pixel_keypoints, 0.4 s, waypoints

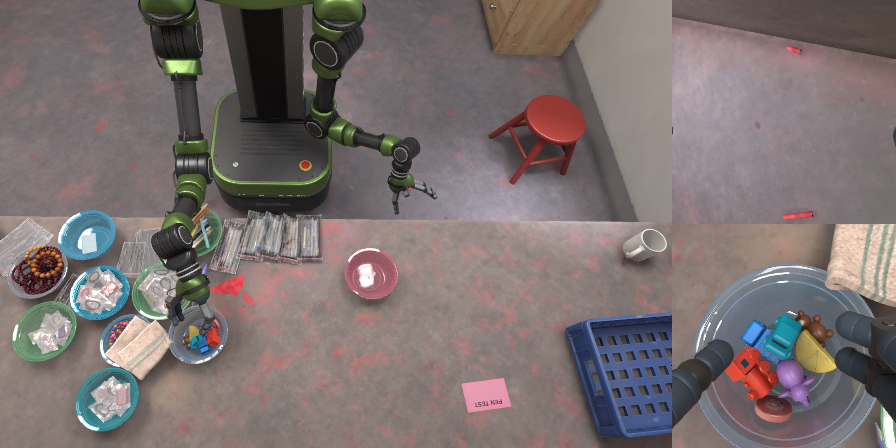R -385 264 1132, -20 89 41, -91 -33 26, 59, tips 0 -39 145, 12 38 146, -12 38 146. L 290 -78 1580, 52 61 59, -85 41 33, 126, tips 0 75 145, 12 -74 147, -12 -74 147. Camera 1672, 7 -43 -90

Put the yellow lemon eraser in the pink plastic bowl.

R354608490361665506345640514t500500499i500500500m500500500 L563434500
